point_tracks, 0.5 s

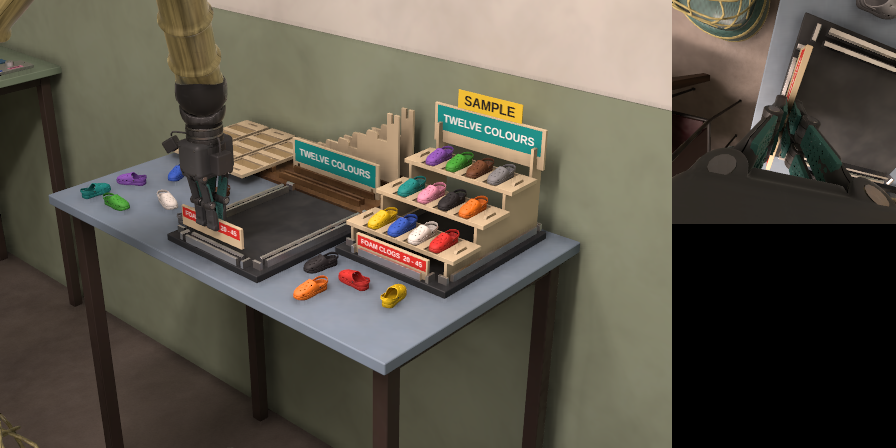R -219 -13 1694, 2 91 42, 68 -32 66, 5. Base. Camera 793, -2 -90 -43
0: (205.3, 151.7, 1.643)
1: (204.7, 218.1, 1.685)
2: (215.7, 213.5, 1.702)
base: (0.000, 0.000, 0.000)

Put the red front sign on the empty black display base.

0: (206.0, 156.9, 1.648)
1: (206.5, 222.4, 1.692)
2: (215.3, 218.8, 1.705)
